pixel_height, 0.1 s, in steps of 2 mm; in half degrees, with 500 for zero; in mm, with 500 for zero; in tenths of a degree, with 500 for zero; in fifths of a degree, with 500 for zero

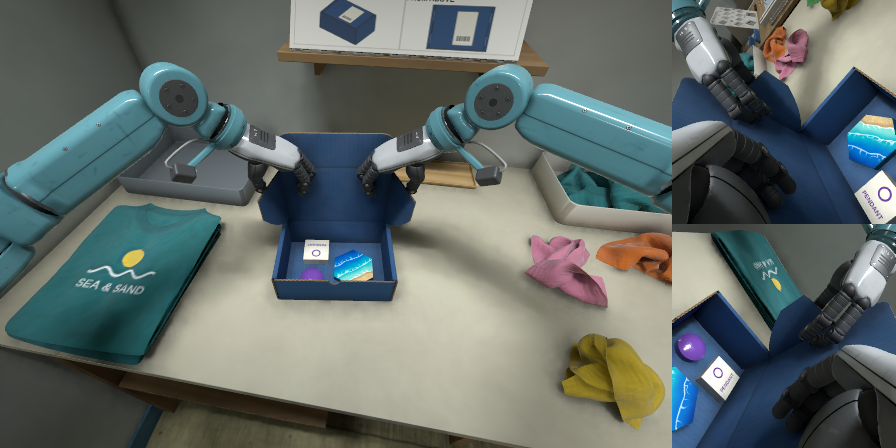R 95 341 398, 0 97 24, -99 -3 13, 45, tips 14 15 124, 21 76 125, 4 74 125. L -94 339 400, 0 97 24, -99 3 -11, 46, tips 14 -15 125, 21 -76 126, 4 -75 125. Base. Head 0 47. Camera 1327, 0 73 68, 100 0 0

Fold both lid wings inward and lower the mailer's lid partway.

R382191494493498500486t504504500i500500500m499502500 L289190494493502500486t504494500i500500500m500499500 B500500500
